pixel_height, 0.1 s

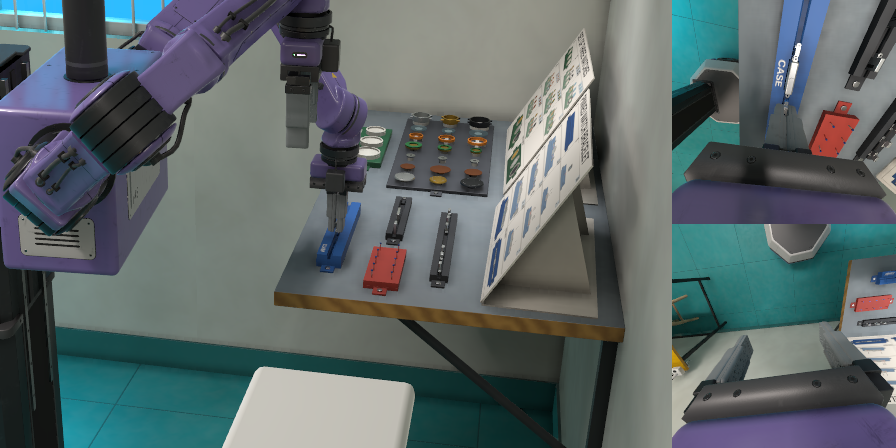R -28 476 1396, 0 100 0, 8 0 100, 94. L 29 816 1852, 0 100 0, 99 0 -16, 4. Base. Camera 868, 1 40 91, 100 -3 0

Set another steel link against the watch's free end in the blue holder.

R301124391 L336228040500500500496 B500500500
